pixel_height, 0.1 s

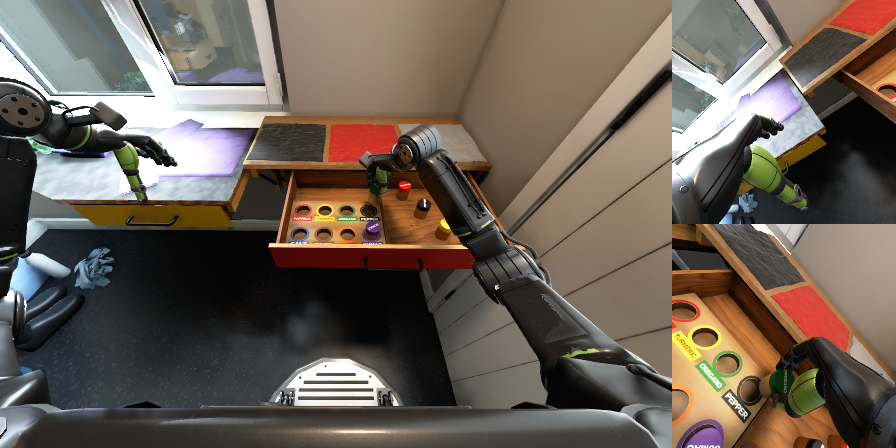R 117 434 501, -1 100 1, -30 -1 96, 32, tips 15 22 124, 24 68 126, 6 70 125, -10 43 56, -22 42 51. L -382 304 381, 0 100 0, 0 0 -100, 96, tips 15 12 123, 21 -106 124, 4 -106 125, -13 -107 122, -28 -104 102. Base. Head 0 50. Camera 543, 0 77 64, 100 0 0

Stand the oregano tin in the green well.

R363188108500500500485t502517497i499490498m500491497r500500500l500500500 L156177239500500500500 B500500500 E501500
